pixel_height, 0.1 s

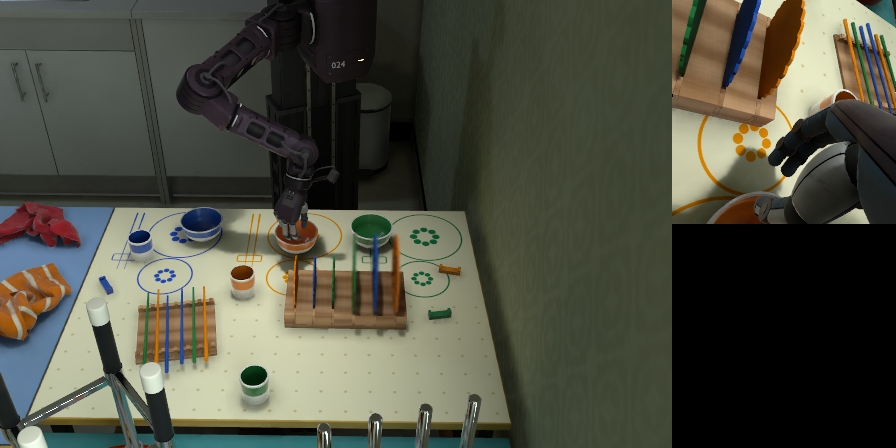R -80 1073 1375, 14 96 25, -49 28 -83, 24, tips 13 19 104, 20 56 105, 5 57 105, -8 34 56, -18 33 50. Base. Camera 1177, 0 61 79, 100 -1 0

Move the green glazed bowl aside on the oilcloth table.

R318224103506482497488t500505499i500498500m500498499r500500499l501500500 B500500500
